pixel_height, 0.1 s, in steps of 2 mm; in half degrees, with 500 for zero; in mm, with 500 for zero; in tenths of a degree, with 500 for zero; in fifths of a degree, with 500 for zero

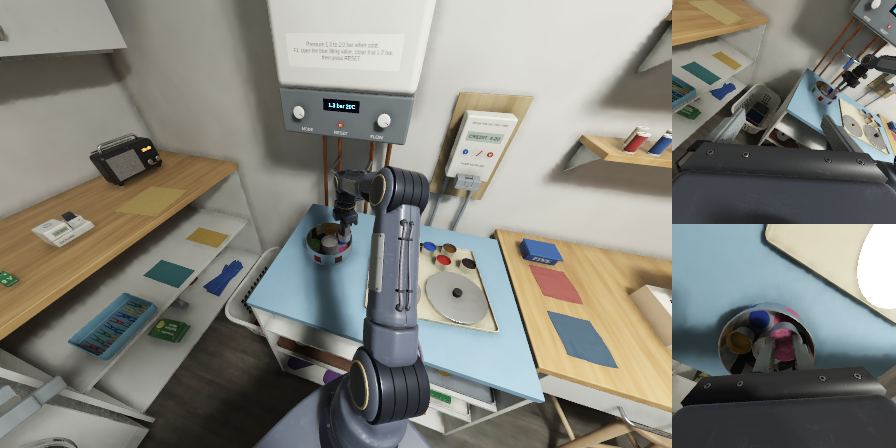R 35 597 632, 0 100 0, 36 0 -93, 24. L -453 400 82, 14 41 90, 94 -35 1, 110. Base. Head -41 41. Camera 1488, 0 66 75, 100 0 0

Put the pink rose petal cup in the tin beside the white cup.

R344231444500500500504 L023392544 B500500500 E501500
